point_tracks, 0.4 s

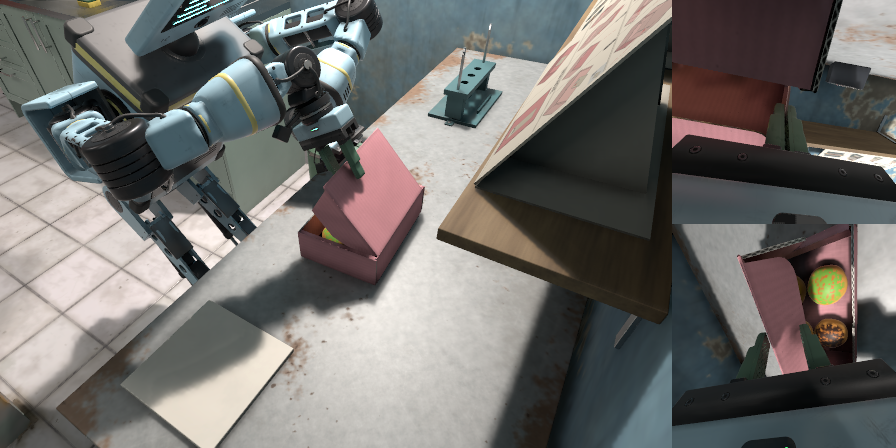R 24 -97 828, 46 81 37, -72 9 69, 40. L 97 -139 955, 85 46 -27, 52 -61 60, 2. Camera 657, -3 -74 -67
0: (317.7, 115.8, 0.783)
1: (359.2, 169.6, 0.807)
2: (336.1, 174.8, 0.849)
10: (332.8, 137.9, 0.987)
11: (381.2, 157.2, 0.961)
12: (376.5, 162.5, 0.948)

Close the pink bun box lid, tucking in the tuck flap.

0: (318.2, 116.9, 0.784)
1: (355.2, 171.7, 0.815)
2: (341.5, 174.9, 0.840)
10: (332.4, 137.8, 0.989)
11: (380.2, 157.7, 0.961)
12: (375.9, 162.3, 0.949)
